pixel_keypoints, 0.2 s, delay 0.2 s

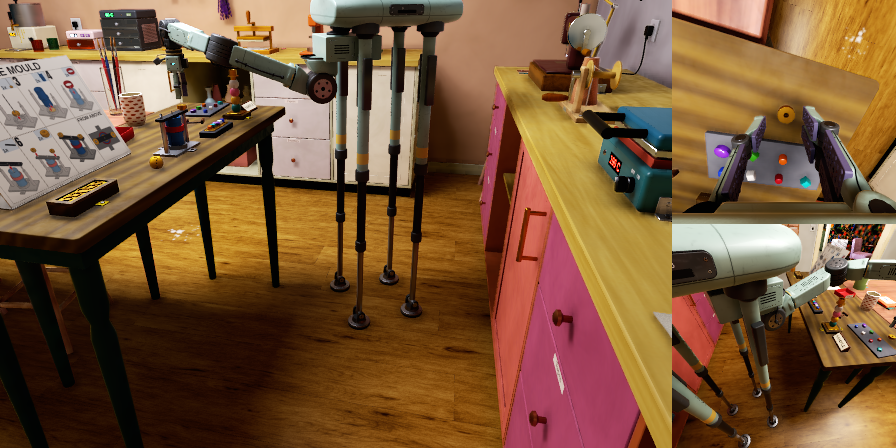R -642 -538 1940, 1 90 44, -3 -44 90, 46. Base. Camera 1285, -1 -90 -43

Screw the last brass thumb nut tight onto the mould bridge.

R340260501343308501346304501 B500500500
